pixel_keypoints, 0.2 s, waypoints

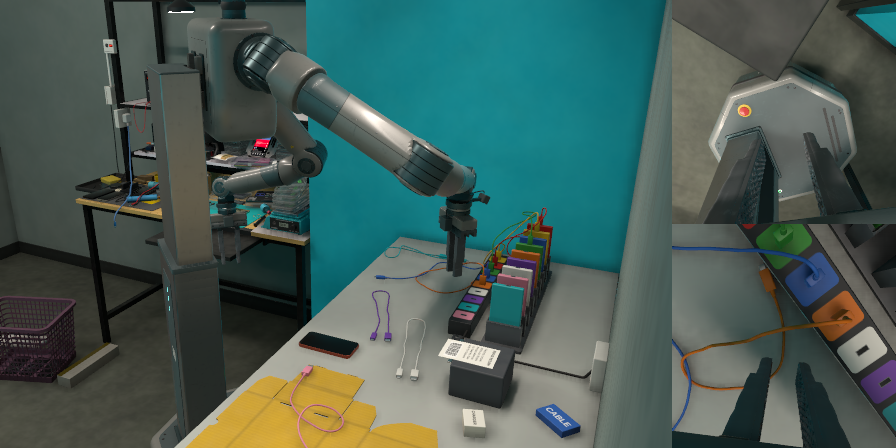R 326 125 1717, 0 94 34, 31 33 -89, 26. L -367 127 2173, 6 99 12, 97 -9 24, 40. Base. Camera 1605, 0 -94 -35

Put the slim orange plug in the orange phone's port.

R618519506 L392502500 B500500500
